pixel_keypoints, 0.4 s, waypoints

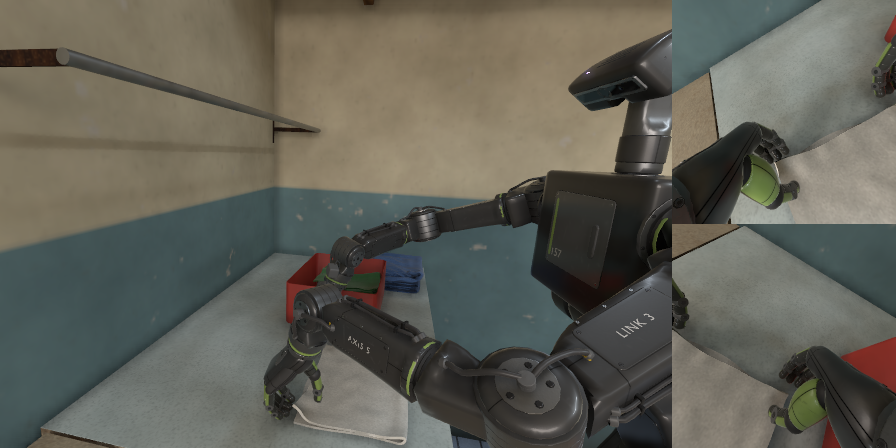R -29 284 820, 22 97 -5, -94 23 25, 41, tips 15 19 124, 21 75 125, 4 75 125, -12 75 122, -28 77 109. L -62 325 624, 31 89 32, 94 -24 -24, 40, tips 15 -19 124, 21 -74 126, 4 -75 126, -12 -75 122, -28 -76 109. Base. Camera 487, 4 -98 -21

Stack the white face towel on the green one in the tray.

R476585495493655499473659495t500500500i500501500r500500500l500500500 L441665490477740494444742495t500500500i500500500m500500500r500499500l500500500 B500500500
